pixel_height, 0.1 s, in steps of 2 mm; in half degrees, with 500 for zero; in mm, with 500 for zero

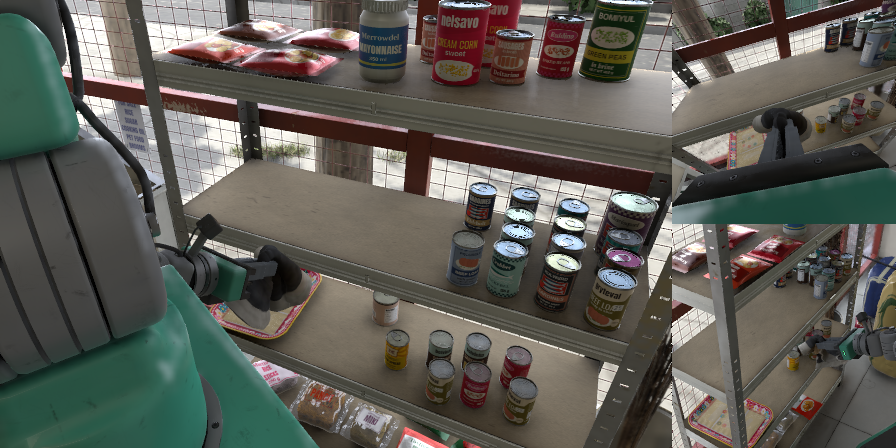R -122 518 665, 50 48 72, 83 -1 -56, 7. Camera 1288, 0 55 84, 100 1 0

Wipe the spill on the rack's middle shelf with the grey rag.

R265274376500500500499
